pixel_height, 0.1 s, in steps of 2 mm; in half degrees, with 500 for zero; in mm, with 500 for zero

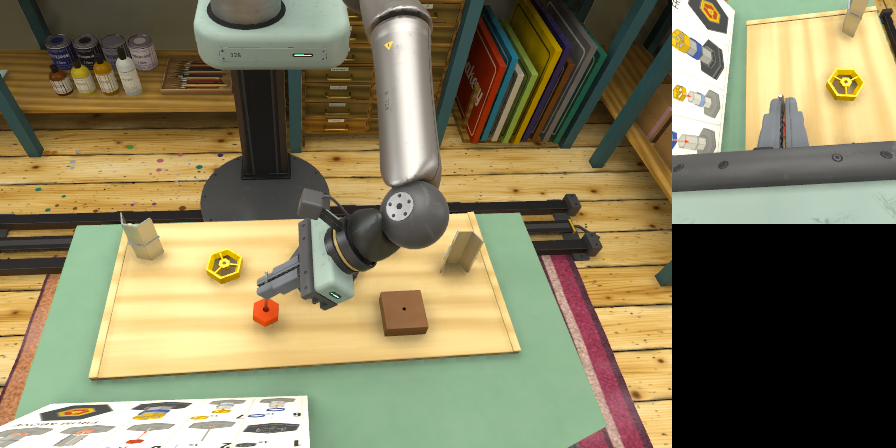R -61 551 325, -76 64 -6, -7 0 100, 3. Camera 1401, 4 78 62, 100 -5 0

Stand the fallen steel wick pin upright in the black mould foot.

R274267439500484498497
